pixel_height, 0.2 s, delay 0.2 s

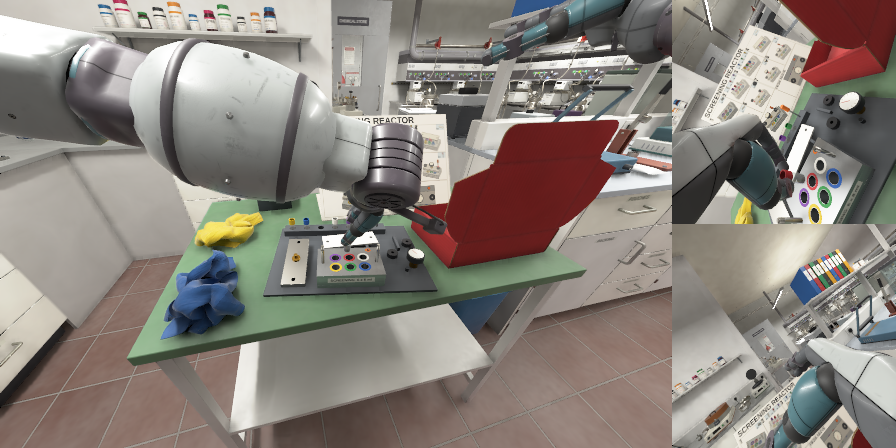R 267 -48 444, -71 26 66, 61 -24 75, 119, tips 21 -14 152, 30 130 154, 6 130 155. L 30 294 419, -39 90 18, -29 7 -96, 3, tips 21 -41 152, 24 -73 154, 9 -55 79. Camera 404, 0 54 84, 100 0 0

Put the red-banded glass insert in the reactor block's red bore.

R505044452 L350237104499498500497t502491498i501509497m500500500
